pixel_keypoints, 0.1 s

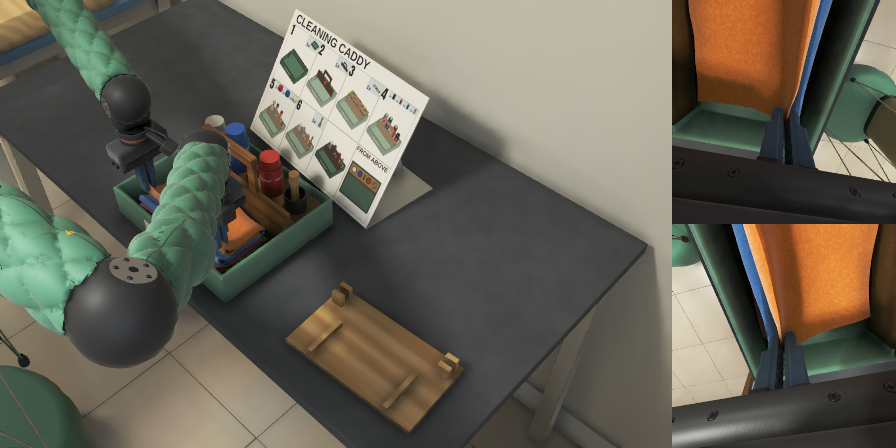R -218 29 1401, 0 69 72, 70 -51 49, 4. L -379 -83 1508, 0 69 72, -70 52 -49, 4. Base. Camera 1929, 0 -69 -72

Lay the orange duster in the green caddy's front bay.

R372464502375535503384528501 L298379502306450503312443501 B500500500
